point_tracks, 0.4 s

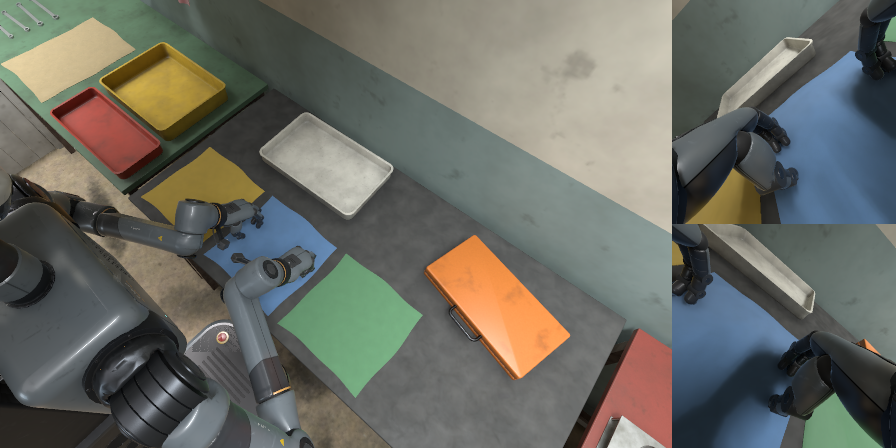R -106 125 1026, 0 47 88, 67 -66 35, 39, tips 17 18 123, 26 74 125, 6 74 124, -13 41 65. L -247 15 1087, 0 48 88, -66 66 -36, 34, tips 17 -23 123, 26 -74 124, 6 -73 123, -13 -40 65. Base. Camera 977, 0 -48 -88
0: (290.8, 251.6, 0.921)
1: (287.5, 277.7, 1.016)
2: (303.1, 262.3, 1.037)
3: (0.017, 0.018, 0.123)
4: (0.026, 0.074, 0.125)
5: (0.006, 0.074, 0.124)
6: (-0.013, 0.041, 0.065)
10: (238.1, 206.2, 0.982)
11: (240.4, 234.7, 1.077)
12: (254.8, 222.0, 1.097)
13: (0.017, -0.023, 0.123)
14: (0.026, -0.074, 0.124)
15: (0.006, -0.073, 0.123)
16: (-0.013, -0.040, 0.065)
base: (0.000, 0.000, 0.000)

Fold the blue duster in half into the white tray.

0: (291.4, 251.4, 0.923)
1: (291.8, 273.9, 1.023)
2: (300.2, 265.5, 1.034)
3: (0.017, 0.035, 0.121)
4: (0.025, 0.065, 0.123)
5: (0.006, 0.065, 0.122)
6: (-0.013, 0.041, 0.061)
10: (238.8, 206.0, 0.984)
11: (241.2, 234.3, 1.080)
12: (255.4, 221.7, 1.099)
13: (0.017, -0.020, 0.123)
14: (0.026, -0.074, 0.125)
15: (0.006, -0.074, 0.124)
16: (-0.013, -0.040, 0.067)
